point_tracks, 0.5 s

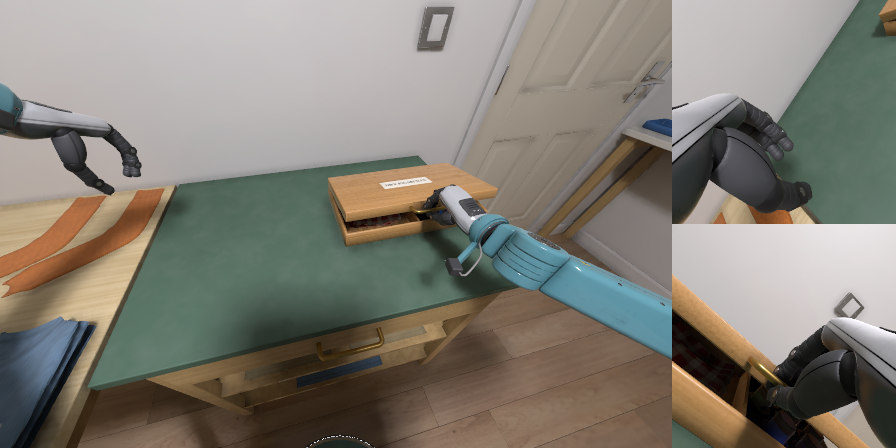R 220 -32 526, -15 8 99, -17 -98 6, 0, tips 15 42 123, 21 50 125, 4 49 123. L -383 -81 396, 0 71 71, -14 70 -70, 38, tips 15 -20 124, 21 -74 125, 4 -73 126. Base. Head -7 45. Camera 445, 0 -71 -70
0: (465.6, 200.0, 0.408)
1: (429.6, 213.7, 0.526)
2: (427.9, 205.3, 0.527)
3: (0.015, 0.042, 0.123)
4: (0.021, 0.050, 0.125)
5: (0.004, 0.049, 0.123)
10: (58.4, 103.6, 0.311)
11: (103.7, 187.0, 0.375)
12: (130.7, 168.6, 0.416)
13: (0.015, -0.020, 0.124)
14: (0.021, -0.074, 0.125)
15: (0.004, -0.073, 0.126)
base: (0.000, 0.000, 0.000)
head: (-0.122, 0.781)

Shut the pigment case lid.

0: (460.8, 218.1, 0.428)
1: (426.7, 226.8, 0.546)
2: (425.2, 218.8, 0.547)
3: (0.017, 0.057, 0.116)
4: (0.020, 0.039, 0.119)
5: (0.004, 0.047, 0.122)
10: (58.2, 103.7, 0.311)
11: (103.5, 187.1, 0.375)
12: (130.6, 168.7, 0.416)
13: (0.016, -0.020, 0.125)
head: (-0.119, 0.780)
